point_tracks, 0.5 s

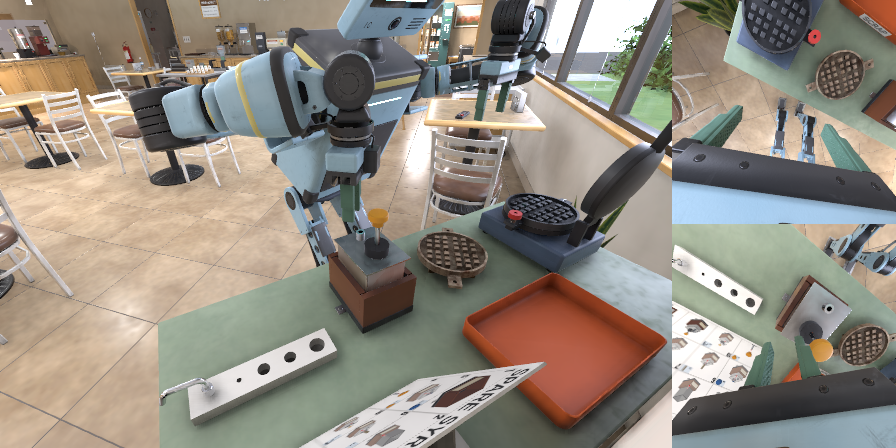R 27 -26 535, 4 84 54, 30 -53 79, 30. L 409 -299 804, 4 84 54, -75 38 -54, 110. Base. Camera 555, -3 -84 -54
0: (349.8, 141.1, 0.470)
1: (346.6, 215.4, 0.515)
2: (354.1, 201.4, 0.555)
10: (501.0, 59.1, 0.739)
11: (477.1, 115.0, 0.769)
12: (500.3, 106.0, 0.839)
base: (0.000, 0.000, 0.000)

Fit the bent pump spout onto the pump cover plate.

0: (282.2, 182.4, 0.434)
1: (290.6, 258.8, 0.478)
2: (294.4, 240.0, 0.520)
10: (501.1, 59.2, 0.739)
11: (477.2, 115.1, 0.769)
12: (500.4, 106.1, 0.839)
